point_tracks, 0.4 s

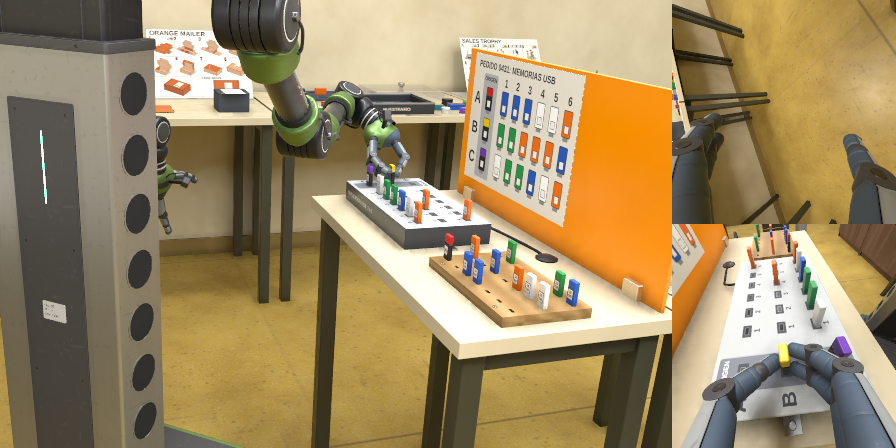R 131 -123 1758, 18 84 -52, -96 3 -28, 5, tips 0 -11 144, 12 11 146, -12 12 146. L -399 -53 1892, 24 46 86, -29 87 -39, 126, tips 0 75 145, 12 -74 147, -12 -74 147. Base. Camera 1263, 5 -95 -31
0: (379.9, 131.7, 1.820)
1: (395.6, 171.0, 1.761)
2: (385.6, 171.1, 1.754)
3: (0.000, -0.011, 0.144)
4: (0.012, 0.011, 0.146)
5: (-0.012, 0.012, 0.146)
10: (156.7, 178.1, 1.789)
11: (166.7, 227.5, 1.863)
12: (188.4, 177.8, 1.920)
13: (0.000, 0.075, 0.145)
14: (0.012, -0.074, 0.147)
15: (-0.012, -0.074, 0.147)
base: (0.000, 0.000, 0.000)

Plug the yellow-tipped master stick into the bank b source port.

0: (380.9, 124.6, 1.815)
1: (398.0, 163.7, 1.757)
2: (385.1, 163.8, 1.748)
3: (0.000, -0.014, 0.144)
4: (0.012, 0.014, 0.146)
5: (-0.012, 0.015, 0.146)
10: (157.1, 178.2, 1.790)
11: (167.0, 227.6, 1.864)
12: (188.7, 177.9, 1.921)
